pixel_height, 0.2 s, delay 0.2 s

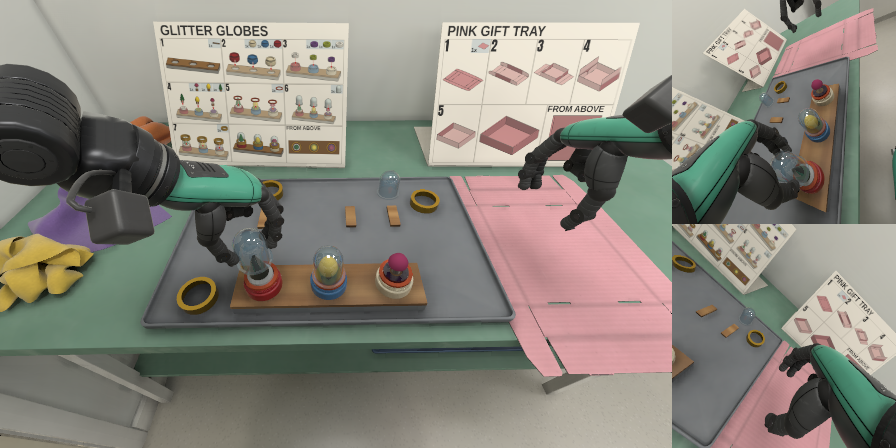R 280 249 273, 0 100 0, -14 0 99, 61, tips 15 9 124, 24 85 125, 6 85 126, -10 40 66, -21 39 59. L -111 288 226, 2 100 -3, -75 0 -66, 36, tips 15 -21 124, 24 -71 126, 6 -71 125, -10 -42 56, -22 -42 51. Base. Head 0 35. Camera 416, 0 74 68, 100 0 0

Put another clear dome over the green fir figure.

R549198167500500500501t500500500i500499500m500500500r500500499l500500500 L255260096500500499485t501486497i499508499m500506498r500500500l500500500 B500500500 E499500
